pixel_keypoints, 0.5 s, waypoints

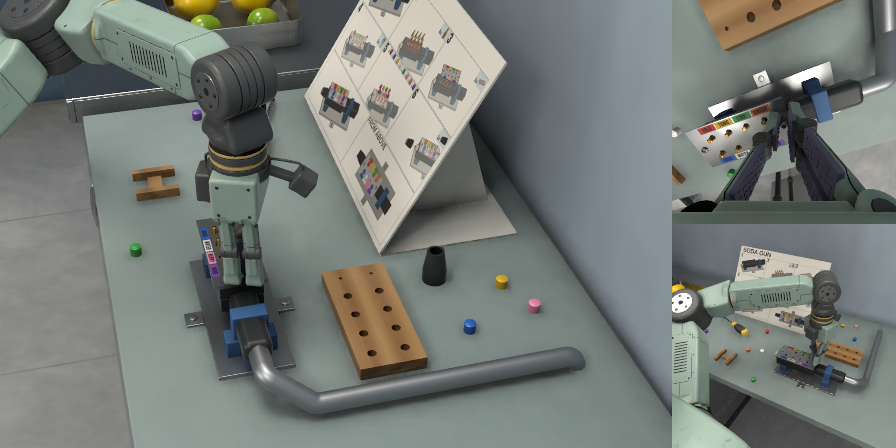R -106 49 1303, 0 80 60, -10 59 -80, 9. Camera 905, 0 -80 -60

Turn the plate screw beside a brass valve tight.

R401439497414561491398569503
